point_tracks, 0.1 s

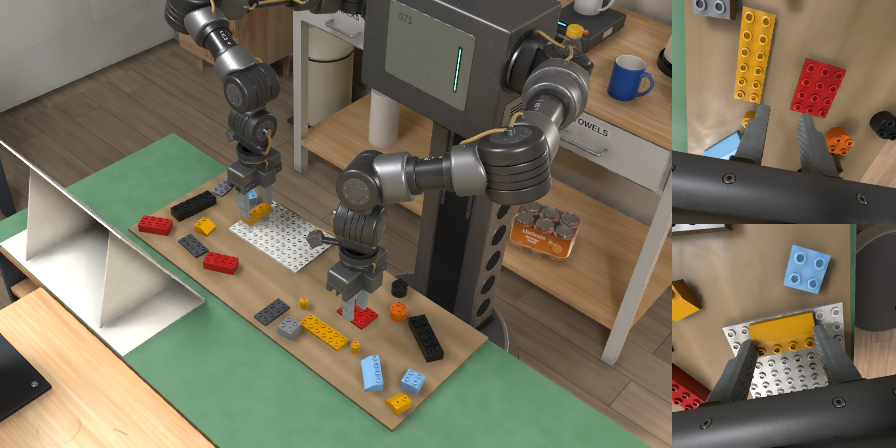R -167 -39 1732, -3 75 66, 65 -49 58, 56. L 34 151 1494, -3 75 66, 66 -49 58, 29. Base. Camera 1172, 3 -75 -66
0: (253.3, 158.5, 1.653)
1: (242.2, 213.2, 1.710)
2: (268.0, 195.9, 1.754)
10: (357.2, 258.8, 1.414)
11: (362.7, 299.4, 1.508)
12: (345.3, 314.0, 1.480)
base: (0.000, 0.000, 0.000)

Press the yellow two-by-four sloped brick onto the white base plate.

0: (253.3, 161.6, 1.658)
1: (244.2, 214.8, 1.719)
2: (266.5, 199.7, 1.757)
10: (356.6, 259.2, 1.414)
11: (362.2, 299.7, 1.507)
12: (344.8, 314.3, 1.480)
